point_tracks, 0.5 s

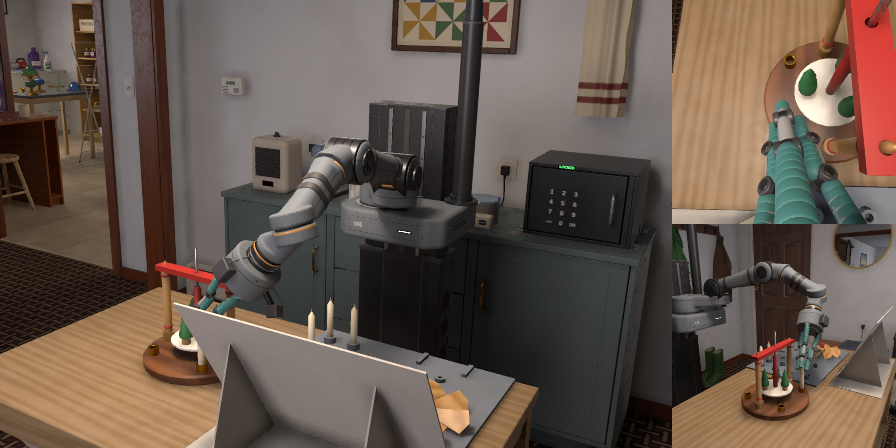R -266 194 1327, -65 64 41, -7 -58 81, 16. Base. Camera 675, 2 -96 -27
0: (234.1, 285.8, 1.279)
1: (196.7, 329.9, 1.313)
2: (198.5, 316.9, 1.342)
base: (0.000, 0.000, 0.000)

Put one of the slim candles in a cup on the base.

0: (233.8, 289.7, 1.281)
1: (196.7, 332.0, 1.319)
2: (198.0, 322.3, 1.340)
